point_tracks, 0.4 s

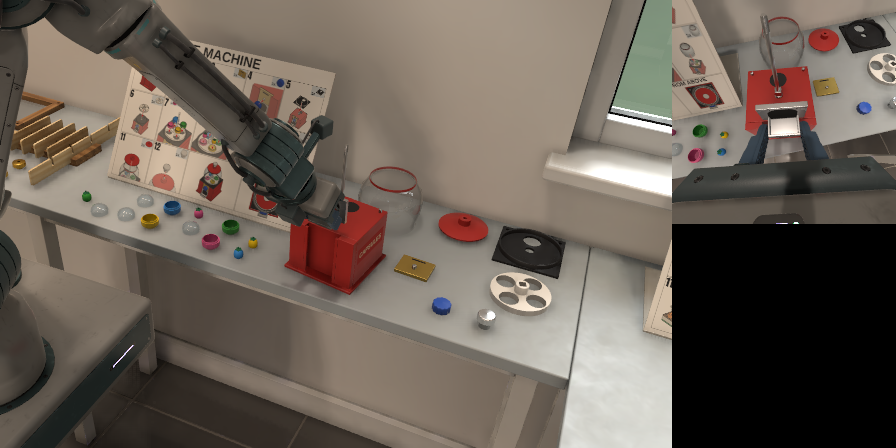R -24 -12 1045, 27 35 90, 86 33 -39, 41. Base. Camera 718, 7 -83 -56
0: (294.5, 184.3, 0.937)
1: (303.0, 208.7, 1.057)
2: (336.6, 221.6, 1.033)
base: (0.000, 0.000, 0.000)

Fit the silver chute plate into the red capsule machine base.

0: (289.7, 191.3, 0.947)
1: (301.1, 215.8, 1.064)
2: (328.8, 226.8, 1.044)
